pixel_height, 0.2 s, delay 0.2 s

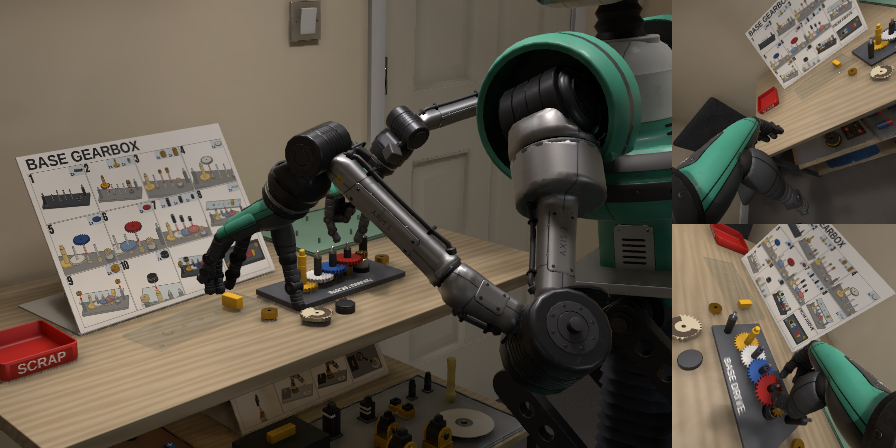R 19 490 1615, 0 100 -1, -99 0 13, 11, tips 15 28 124, 15 66 126, 7 44 74, -10 39 64, -21 39 59. L -94 406 1099, 0 100 0, 80 0 -59, 96, tips 15 12 123, 21 -106 124, 4 -106 125, -13 -107 122, -28 -104 102. Base. Camera 580, 0 28 96, 100 0 0

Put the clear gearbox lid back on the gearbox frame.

R346233093500500500501t500498501i500503500m499500503r500501502l500500500 L260290174 B500500500
